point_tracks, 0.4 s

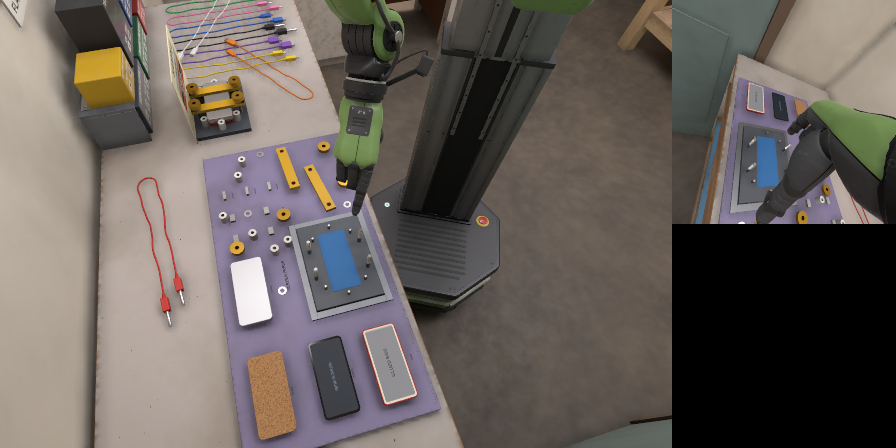R 43 -73 680, 0 51 86, -20 84 -50, 72, tips 15 -12 123, 15 105 124, 6 44 74, -10 40 66. Base. Camera 728, 1 -51 -86
0: (366.0, 128.2, 0.577)
1: (365.6, 158.2, 0.703)
2: (356.2, 201.7, 0.657)
3: (0.015, -0.012, 0.123)
4: (0.015, 0.105, 0.124)
5: (0.006, 0.044, 0.074)
6: (-0.010, 0.040, 0.066)
base: (0.000, 0.000, 0.000)

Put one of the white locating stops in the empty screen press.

0: (366.7, 128.3, 0.576)
1: (366.1, 158.3, 0.702)
2: (356.7, 201.9, 0.657)
4: (0.015, 0.106, 0.124)
base: (-0.069, 0.007, -0.204)
